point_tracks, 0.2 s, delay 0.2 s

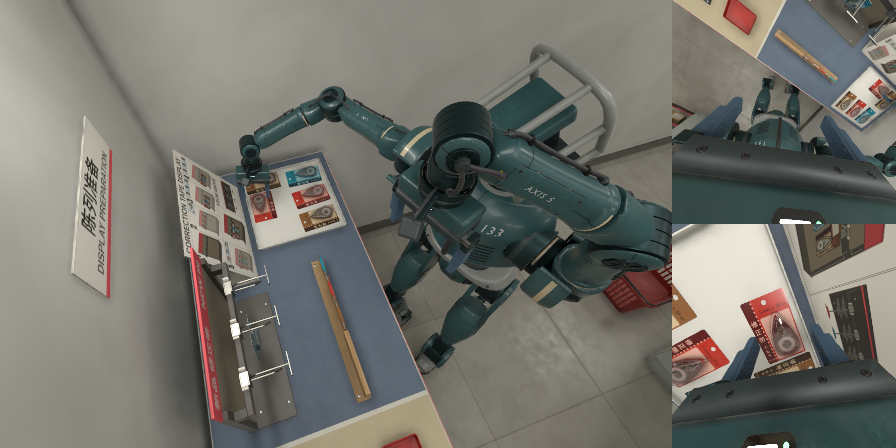R -291 -106 1294, -7 67 74, -99 7 -16, 72. L 139 22 562, 1 55 84, -64 -64 43, 110. Base. Camera 1106, -1 -55 -84
0: (251.3, 167.8, 1.205)
1: (267.7, 193.1, 1.301)
2: (241.7, 194.6, 1.286)
10: (441.4, 189.1, 0.461)
11: (393.7, 211.3, 0.589)
12: (455.6, 265.5, 0.534)
base: (0.000, 0.000, 0.000)

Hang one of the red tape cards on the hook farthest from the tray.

0: (247.0, 168.2, 1.225)
1: (266.4, 187.2, 1.332)
2: (241.7, 192.9, 1.319)
10: (441.3, 189.1, 0.461)
11: (393.8, 211.3, 0.589)
12: (455.6, 265.4, 0.534)
